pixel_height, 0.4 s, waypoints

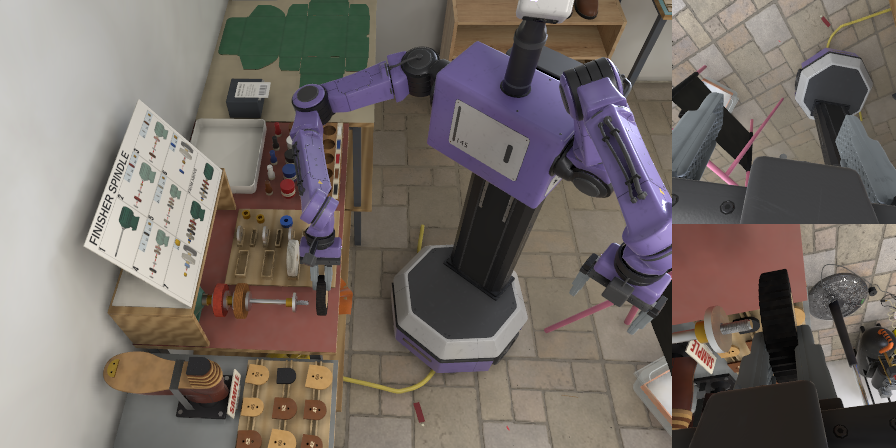R -78 1194 660, -2 92 -39, 100 0 -6, 22. L 420 855 422, 0 100 0, -73 0 69, 94. Camera 1347, -3 82 57, 100 4 0

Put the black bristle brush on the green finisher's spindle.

R320290131496500501488 L605304492500500500500
